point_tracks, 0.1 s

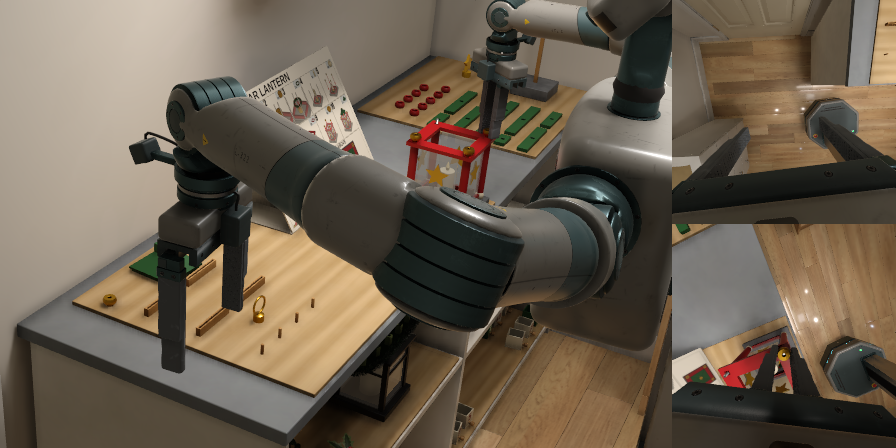R 331 -203 2317, -8 88 46, 53 43 -73, 23. L -148 117 1207, -8 88 46, 37 -41 83, 128. Base. Camera 1068, 8 -88 -47
0: (496.5, 76.5, 2.261)
1: (482.0, 125.4, 2.332)
2: (494.6, 132.8, 2.301)
10: (205.6, 233.5, 1.151)
11: (233.2, 296.7, 1.268)
12: (170.3, 361.0, 1.145)
base: (0.000, 0.000, 0.000)

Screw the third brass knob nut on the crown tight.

0: (496.5, 76.1, 2.261)
1: (488.0, 125.5, 2.333)
2: (488.6, 132.0, 2.300)
10: (205.5, 233.8, 1.151)
11: (233.1, 296.9, 1.268)
12: (170.1, 361.3, 1.145)
